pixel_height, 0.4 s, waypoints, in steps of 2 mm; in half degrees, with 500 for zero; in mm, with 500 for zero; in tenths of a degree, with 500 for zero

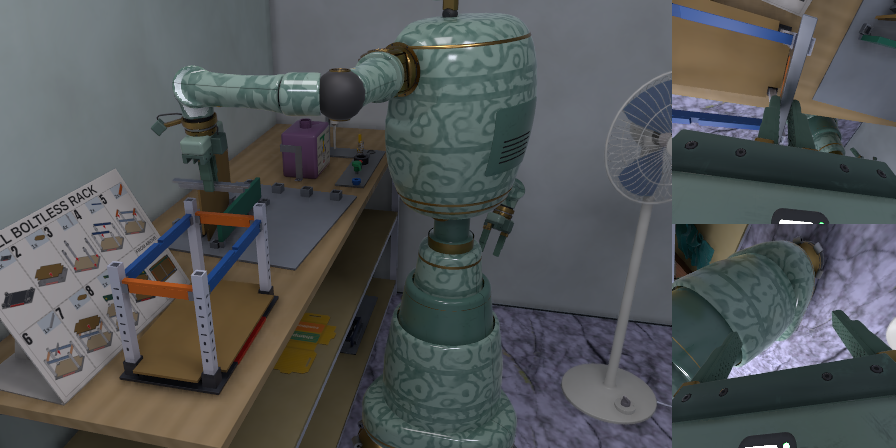R 494 967 1851, -35 87 -35, 61 49 62, 110. L -270 472 1224, 3 99 14, 23 -14 96, 11. Base. Camera 1566, -1 42 91, 100 2 0

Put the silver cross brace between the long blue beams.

R488249300 L197215532502500500489 B500500500
